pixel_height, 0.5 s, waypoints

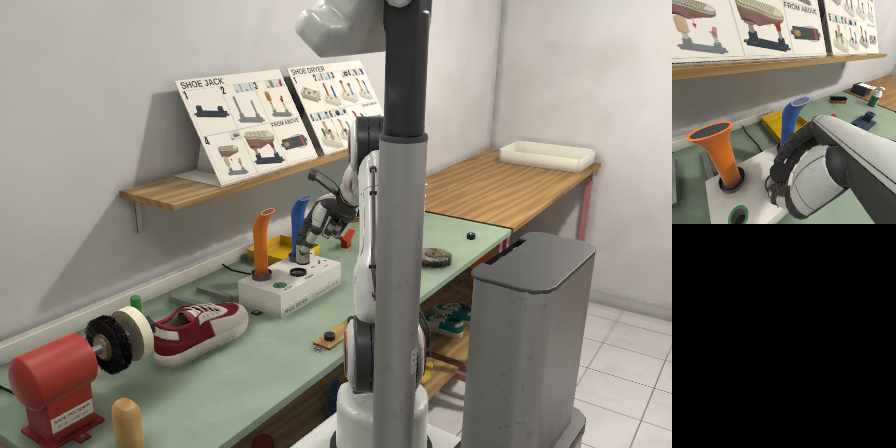R -83 601 1583, -50 87 -4, -4 2 100, 29, tips 22 39 176, 34 90 178, 9 89 178, -15 61 79, -31 59 72. Base. Camera 762, 0 32 95, 100 0 0

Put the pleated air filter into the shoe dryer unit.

R310244144503496500486t502517496i499492498m500491497r500501500l501500500 B500500500
